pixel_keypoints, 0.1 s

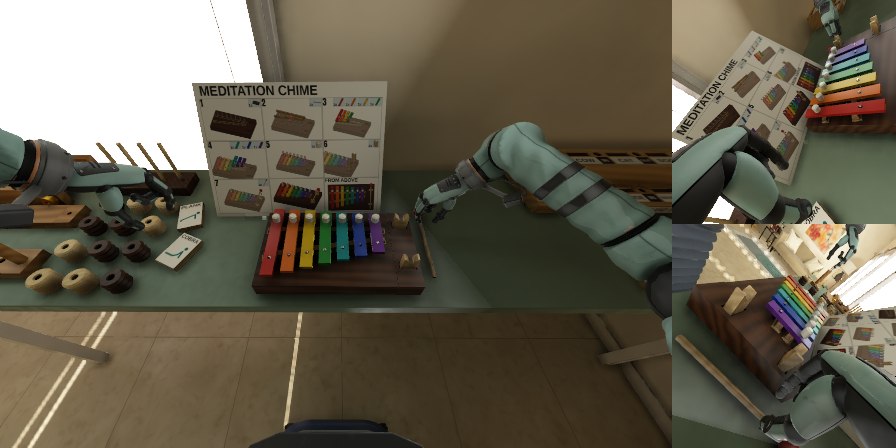R 210 -11 540, 0 64 77, -100 -1 1, 13, tips 13 21 105, 13 57 106, 5 37 62. L -298 -15 384, 0 64 77, -57 63 -53, 24, tips 12 -14 104, 12 -65 105, 6 -37 62. Base. Head 0 34. Camera 1235, 0 -64 -77

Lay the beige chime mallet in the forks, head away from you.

R607432507598492506580492506t500500500i500500500m500500500 L262388500303498497332472503t500500500i500500500m500500499 B500500500 E500500
